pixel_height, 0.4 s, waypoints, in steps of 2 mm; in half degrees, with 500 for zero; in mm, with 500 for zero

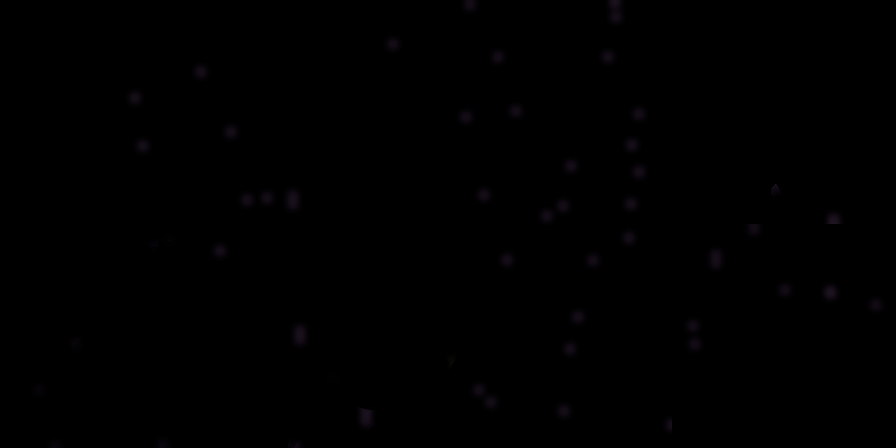R 133 291 451, 7 25 97, 67 -73 14, 0, tips 33 78 95, 29 110 121, 5 40 64, -10 38 59, -22 37 55. L -188 109 328, 70 42 58, 68 -13 -72, 96, tips 15 12 123, 21 -106 124, 4 -106 125, -13 -107 122, -28 -104 102. Camera 1501, 0 26 97, 100 0 0

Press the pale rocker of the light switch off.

done
